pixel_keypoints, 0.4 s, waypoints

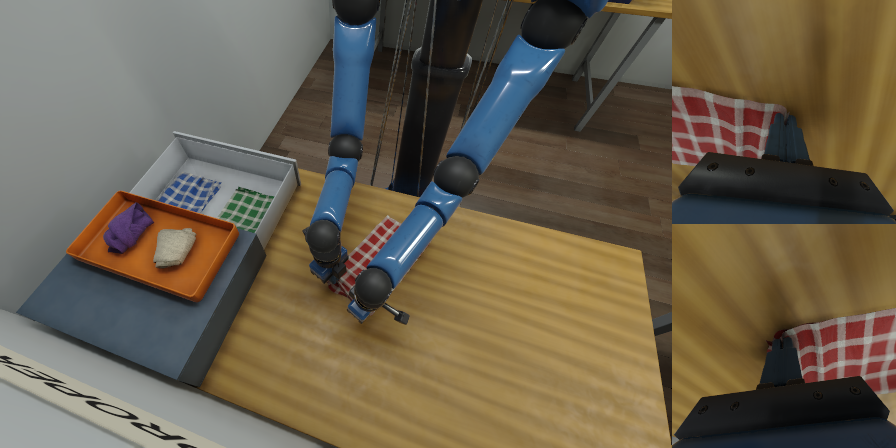R -8 149 925, 9 54 84, 68 -65 35, 2. L 74 229 884, -1 45 89, -68 66 -34, 4. Base. Camera 885, -4 -54 -84

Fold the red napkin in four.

R491548495492583494500571497 L531610506525630507528624504 B500500500
